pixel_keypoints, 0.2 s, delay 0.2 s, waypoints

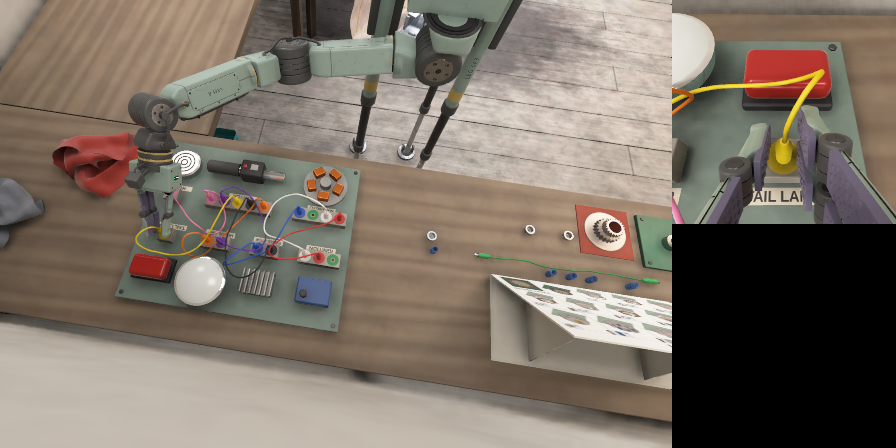R -394 8 737, -15 92 36, -99 -17 1, 19. Base. Camera 772, 4 -35 -94

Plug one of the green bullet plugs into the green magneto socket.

R319401478331485479313480480 B500500500
